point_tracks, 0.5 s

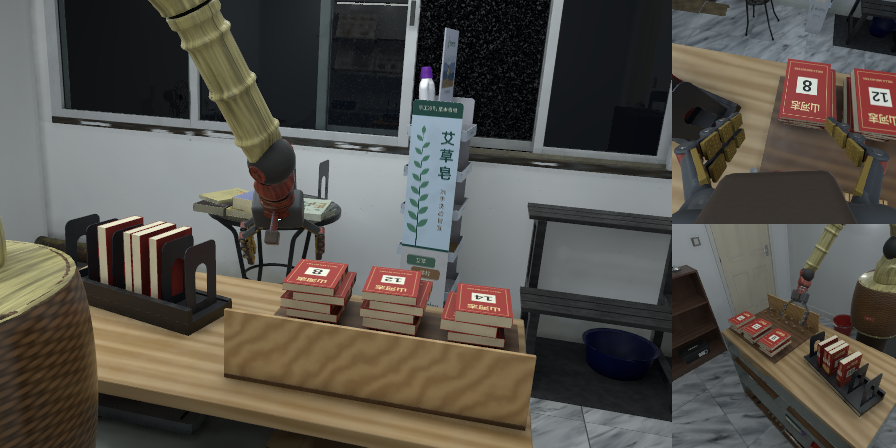R -103 64 1270, 2 62 79, 100 1 -3, 124. Base. Camera 588, 5 -96 -27
0: (279.1, 217.6, 1.176)
1: (249.5, 253.9, 1.273)
2: (319.5, 254.5, 1.268)
base: (0.000, 0.000, 0.000)

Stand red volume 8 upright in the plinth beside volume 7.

0: (293.8, 250.0, 1.155)
1: (270.9, 266.2, 1.277)
2: (339.5, 273.3, 1.253)
